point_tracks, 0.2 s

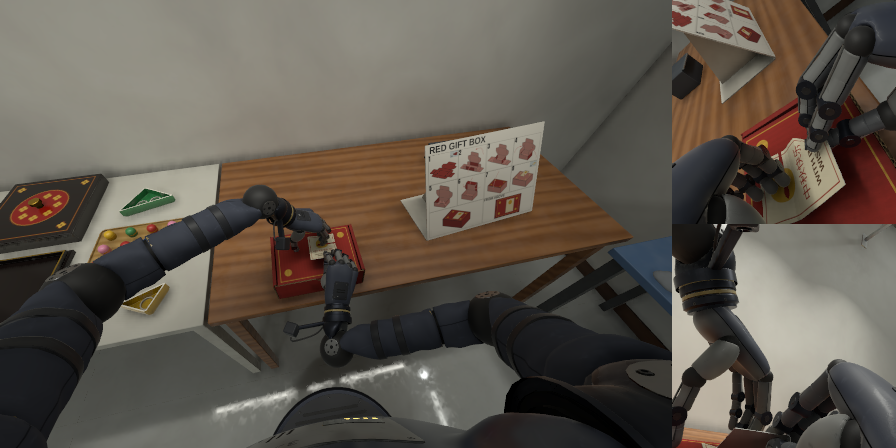R -22 85 684, -20 -42 88, 28 -89 -36, 0, tips 15 41 124, 21 51 126, 4 49 125, -13 46 122, -28 49 109. L -74 58 732, -8 61 79, -92 25 -29, 59, tips 15 -9 124, 20 -83 125, 4 -85 125, -12 -85 122, -27 -87 109. Base. Head -9 52. Camera 1488, 0 -62 -78
0: (336.0, 284.6, 0.578)
1: (325.7, 258.8, 0.688)
2: (327.8, 252.3, 0.681)
3: (0.015, 0.041, 0.124)
4: (0.021, 0.051, 0.126)
5: (0.004, 0.049, 0.125)
6: (-0.013, 0.046, 0.122)
7: (-0.028, 0.049, 0.109)
10: (308.8, 216.5, 0.637)
11: (294.9, 247.6, 0.720)
12: (322.0, 239.9, 0.743)
13: (0.015, -0.009, 0.124)
14: (0.020, -0.083, 0.125)
15: (0.004, -0.085, 0.125)
16: (-0.012, -0.085, 0.122)
17: (-0.027, -0.087, 0.109)
base: (0.000, 0.000, 0.000)
head: (-0.150, 0.901)

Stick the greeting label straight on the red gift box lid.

0: (336.5, 283.2, 0.577)
1: (326.1, 257.6, 0.687)
2: (328.1, 251.1, 0.680)
3: (0.015, 0.038, 0.124)
4: (0.021, 0.054, 0.126)
5: (0.004, 0.052, 0.125)
6: (-0.013, 0.050, 0.122)
7: (-0.028, 0.053, 0.109)
10: (309.2, 218.3, 0.641)
11: (294.5, 249.2, 0.723)
12: (321.9, 241.7, 0.747)
14: (0.021, -0.086, 0.125)
15: (0.004, -0.085, 0.126)
16: (-0.012, -0.084, 0.122)
17: (-0.027, -0.086, 0.109)
head: (-0.147, 0.901)
